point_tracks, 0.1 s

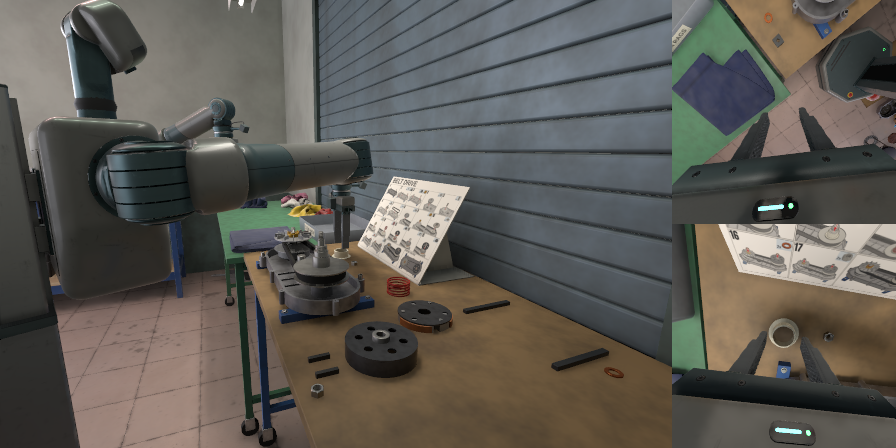R 19 64 1191, 0 98 21, 35 20 -92, 63. L -387 -138 1223, 1 98 21, -17 21 -96, 56. Base. Camera 1188, -1 -98 -21
0: (340.3, 207.3, 1.166)
1: (336.1, 238.5, 1.229)
2: (344.8, 244.4, 1.153)
10: (224.0, 150.1, 1.197)
11: (221.3, 185.6, 1.186)
12: (231.4, 183.4, 1.259)
base: (0.000, 0.000, 0.000)

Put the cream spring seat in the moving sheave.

0: (340.3, 208.7, 1.167)
1: (336.1, 239.8, 1.230)
2: (344.8, 245.7, 1.154)
